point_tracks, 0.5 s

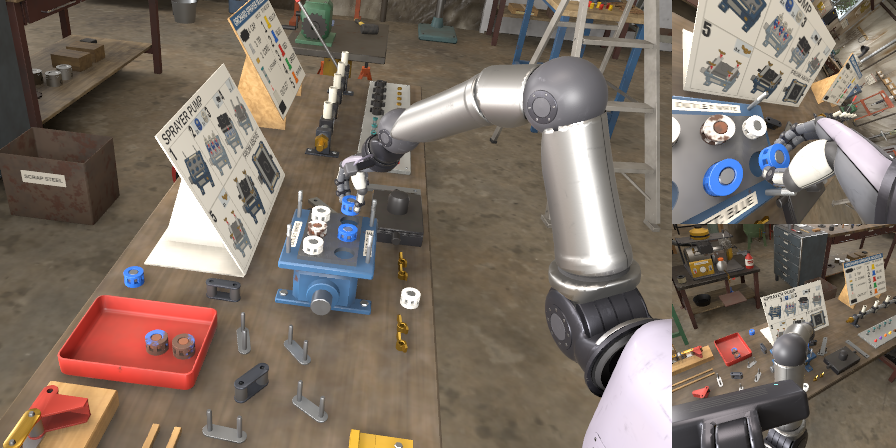R 28 -41 1080, -8 85 53, -48 -49 72, 27, tips 13 19 104, 20 58 105, 5 59 105, -8 36 47. Base. Camera 677, 8 -85 -52
0: (356.9, 139.7, 1.017)
1: (356.9, 206.7, 1.063)
2: (343.9, 194.6, 1.097)
3: (0.013, 0.019, 0.104)
4: (0.020, 0.058, 0.105)
5: (0.005, 0.059, 0.105)
6: (-0.008, 0.036, 0.047)
base: (0.000, 0.000, 0.000)

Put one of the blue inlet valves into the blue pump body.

0: (356.6, 150.2, 1.027)
1: (354.0, 214.3, 1.079)
2: (345.2, 205.8, 1.102)
3: (0.014, 0.035, 0.100)
4: (0.019, 0.051, 0.103)
5: (0.005, 0.050, 0.102)
6: (-0.008, 0.035, 0.047)
